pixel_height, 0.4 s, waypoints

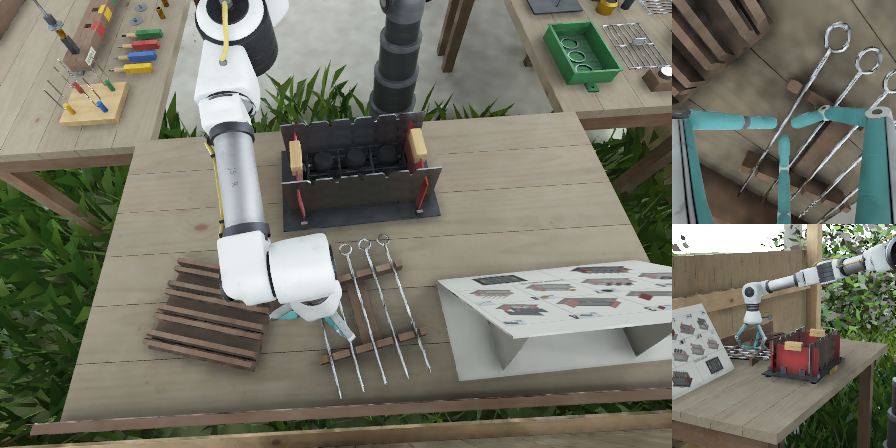R -54 693 141, 0 100 0, 97 0 25, 22, tips 0 -17 167, 15 9 167, -15 9 168. Base. Camera 697, -4 89 45, 100 4 0

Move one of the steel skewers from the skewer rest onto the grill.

R322313004500500500490t500505500i496497500m504497500 B500500500
